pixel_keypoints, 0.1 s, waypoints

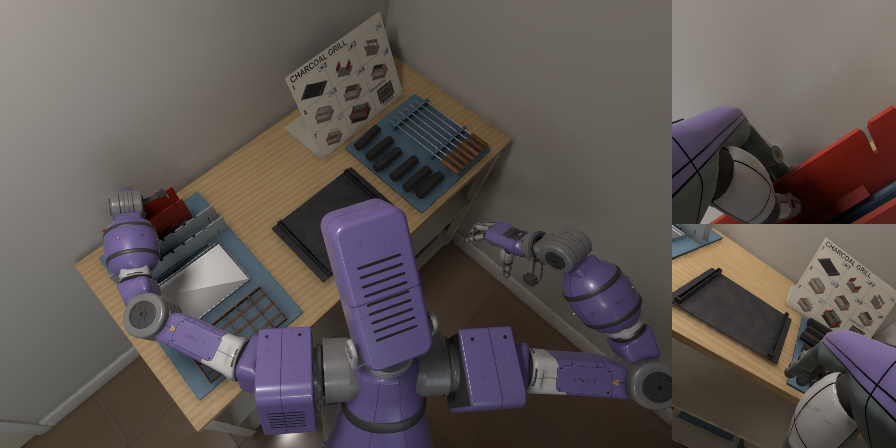R 367 75 1058, -2 46 89, -62 -70 35, 96, tips 15 -12 123, 21 106 124, 4 106 125, -13 107 122. L -559 -33 1259, -1 46 89, 67 66 -33, 0, tips 16 -39 124, 26 -51 126, 5 -52 124, -10 -40 61. Base. Camera 1222, 1 -46 -89

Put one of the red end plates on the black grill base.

R668512500668572500633519500 L300422481318461483315454483t502477490i495513494m500508496r500500497
